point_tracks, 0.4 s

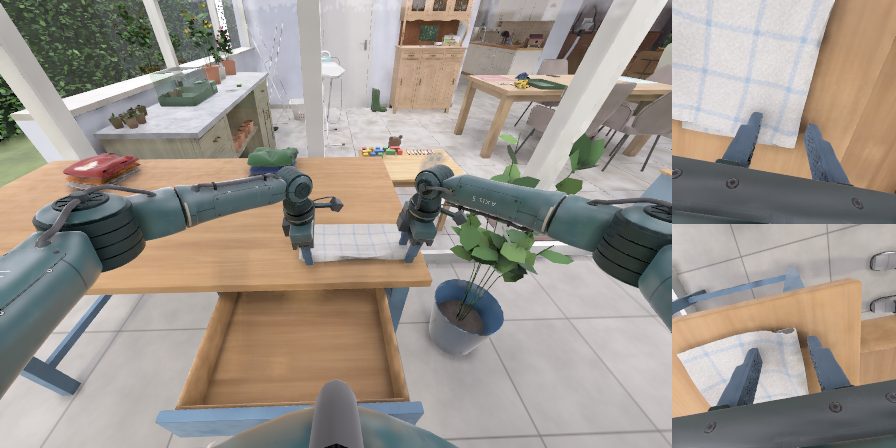R 184 67 649, -9 74 67, 3 67 -74, 50. L -68 73 641, 9 73 67, 4 67 -74, 47. Base. Head 0 39. Camera 1305, 0 -78 -63
0: (419.9, 213.6, 0.569)
1: (402.1, 238.9, 0.675)
2: (408.6, 259.0, 0.623)
10: (300.2, 216.3, 0.561)
11: (308.1, 261.3, 0.617)
12: (309.1, 241.8, 0.666)
base: (0.000, 0.000, 0.000)
head: (0.001, 0.683)

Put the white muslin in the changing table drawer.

0: (419.1, 216.5, 0.575)
1: (401.6, 241.1, 0.681)
2: (408.0, 261.2, 0.629)
10: (300.8, 219.3, 0.566)
11: (308.5, 263.6, 0.622)
12: (309.5, 244.1, 0.671)
head: (0.001, 0.684)
